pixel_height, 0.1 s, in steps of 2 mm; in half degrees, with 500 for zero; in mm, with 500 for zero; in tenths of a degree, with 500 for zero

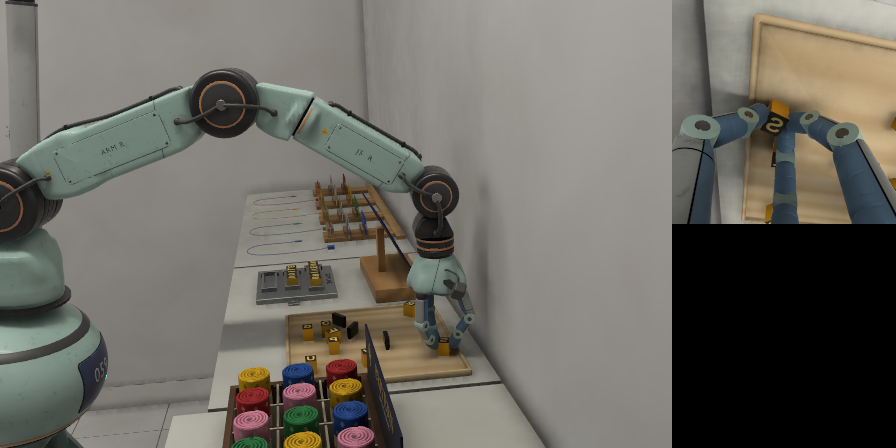R 139 495 1091, 0 100 0, -96 0 27, 12, tips 0 -23 147, 7 6 147, -7 6 148. Base. Camera 1326, -2 25 97, 100 6 0

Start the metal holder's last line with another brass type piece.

R437331422500500500488t500513494i497492497m503491497 B500500500
